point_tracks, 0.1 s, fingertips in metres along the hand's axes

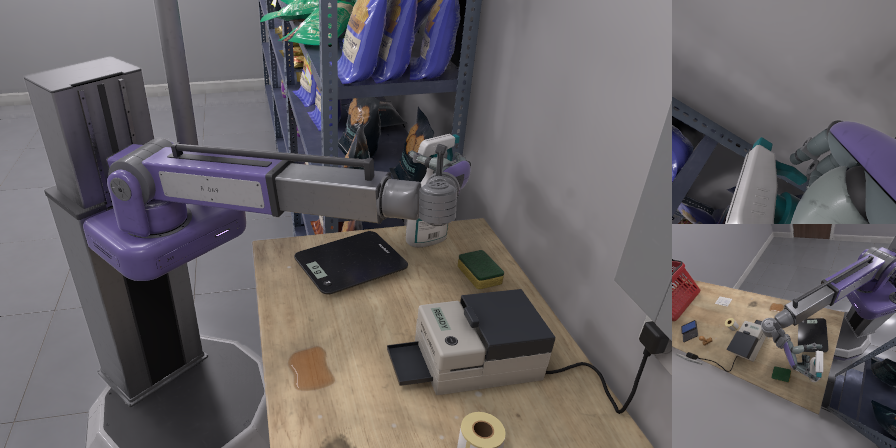R 220 -149 1249, -36 -47 81, 92 -3 39, 65, tips 16 -10 122, 15 104 118, 7 35 84, -8 31 76, -17 30 66. Camera 1632, -1 -84 -54
0: (465.5, 177.2, 1.152)
1: (419.0, 154.5, 1.232)
2: (452.0, 155.2, 1.265)
3 thumb: (0.016, -0.010, 0.122)
4 index: (0.015, 0.104, 0.118)
5 middle: (0.007, 0.035, 0.084)
6 ring: (-0.008, 0.031, 0.076)
7 little: (-0.017, 0.030, 0.066)

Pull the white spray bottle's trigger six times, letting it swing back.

0: (465.4, 177.2, 1.152)
1: (418.8, 154.5, 1.232)
2: (452.0, 155.2, 1.265)
4 index: (0.016, 0.104, 0.119)
5 middle: (0.007, 0.036, 0.087)
6 ring: (-0.008, 0.031, 0.078)
7 little: (-0.018, 0.032, 0.071)
